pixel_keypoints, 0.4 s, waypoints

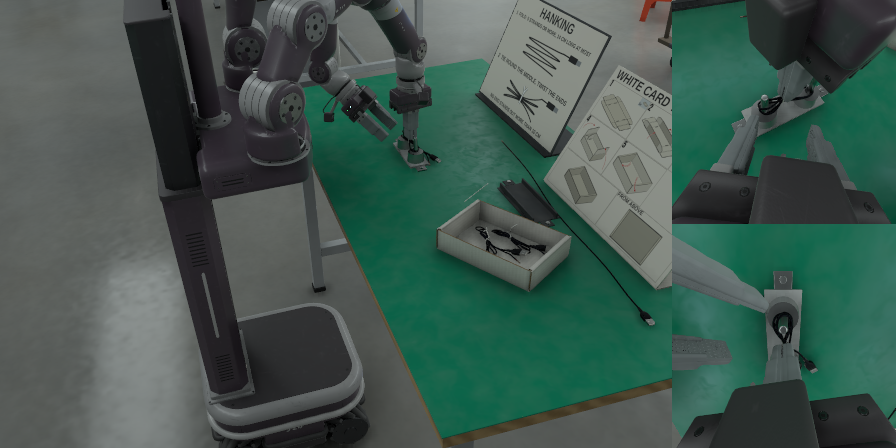R 191 -233 1689, 7 82 57, 91 -29 31, 0. L 131 -246 1712, 73 67 10, -39 54 -75, 60. Base. Camera 838, -7 -82 -56

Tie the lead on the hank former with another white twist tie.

R573297500571362503575363496 L516303504541363503553344501 B500500500
